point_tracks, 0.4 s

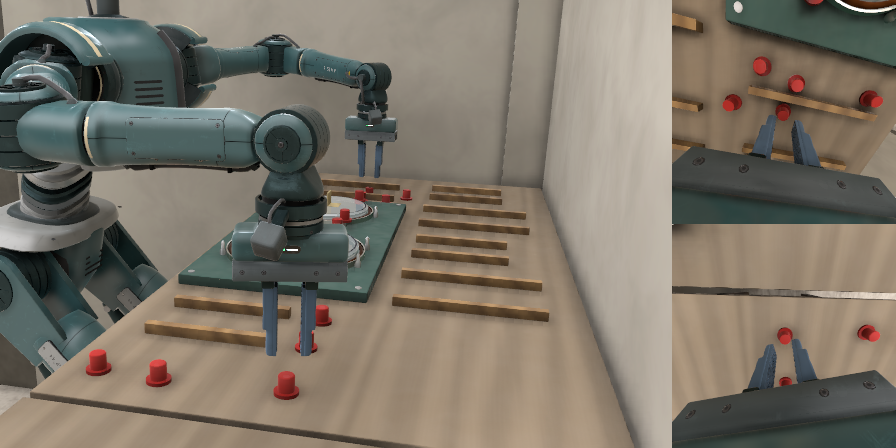R -48 120 723, -3 96 27, -100 -2 -7, 23. L 76 -117 1585, -3 96 27, -98 -8 18, 24. Base. Camera 372, 3 -96 -27
0: (289.8, 228.0, 0.691)
1: (309.0, 340.7, 0.725)
2: (266.5, 340.5, 0.722)
10: (370.9, 117.1, 1.553)
11: (359.1, 170.1, 1.589)
12: (378.3, 171.3, 1.581)
base: (0.000, 0.000, 0.000)

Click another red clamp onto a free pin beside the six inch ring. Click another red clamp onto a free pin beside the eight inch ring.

0: (288.9, 263.5, 0.703)
1: (307.8, 372.9, 0.736)
2: (265.9, 372.7, 0.733)
10: (370.7, 133.9, 1.564)
11: (359.0, 186.2, 1.600)
12: (378.0, 187.6, 1.591)
